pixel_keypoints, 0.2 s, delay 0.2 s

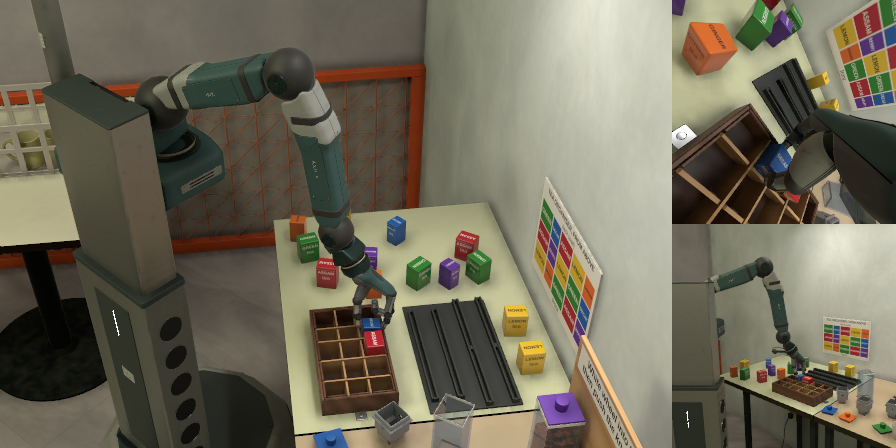R 80 218 1841, -14 95 27, 98 9 19, 24, tips 14 18 124, 15 72 125, 6 44 67. Base. Camera 1356, -2 -80 -60

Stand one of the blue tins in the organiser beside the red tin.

R543570500523645500546647500t500498500i500504500m500500500
